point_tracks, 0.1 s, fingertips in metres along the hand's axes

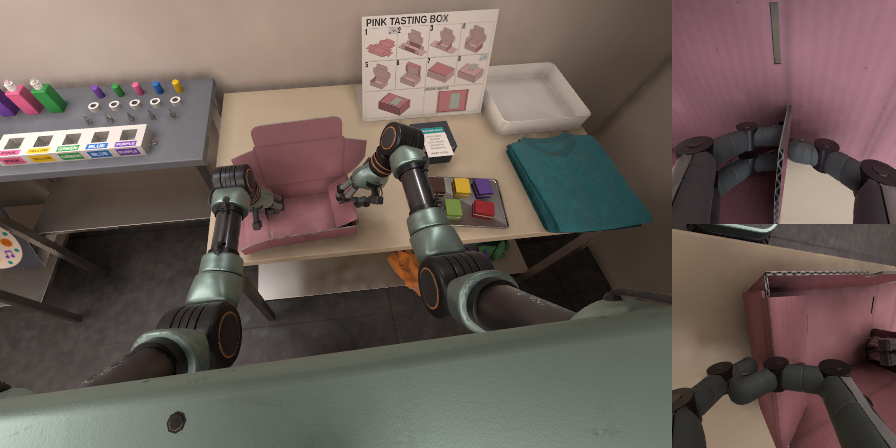R 34 -55 814, -45 51 74, -88 -9 -47, 11, tips 0 -31 139, 12 -22 98, -12 15 148. L -193 -41 867, 8 20 98, -99 14 6, 0, tips 0 10 127, 12 -5 129, -12 -6 130. Base. Camera 747, 0 -49 -87
0: (371.6, 174.4, 0.726)
1: (352.5, 203.1, 0.821)
2: (342.5, 201.7, 0.807)
3 thumb: (0.000, -0.031, 0.139)
4 index: (0.012, -0.022, 0.098)
5 middle: (-0.012, 0.015, 0.148)
10: (252.4, 196.4, 0.750)
11: (263.7, 208.9, 0.867)
12: (270.5, 208.0, 0.866)
13 thumb: (0.000, 0.010, 0.127)
14 index: (0.012, -0.005, 0.129)
15 middle: (-0.012, -0.006, 0.130)
base: (0.000, 0.000, 0.000)

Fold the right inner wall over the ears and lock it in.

0: (371.6, 175.1, 0.729)
1: (353.3, 203.9, 0.826)
2: (342.4, 202.4, 0.810)
3 thumb: (0.000, -0.032, 0.139)
4 index: (0.012, -0.021, 0.098)
5 middle: (-0.012, 0.021, 0.146)
10: (253.3, 199.8, 0.760)
11: (264.5, 212.4, 0.877)
12: (271.3, 211.5, 0.876)
13 thumb: (0.000, 0.002, 0.124)
14 index: (0.012, 0.002, 0.126)
15 middle: (-0.012, 0.002, 0.127)
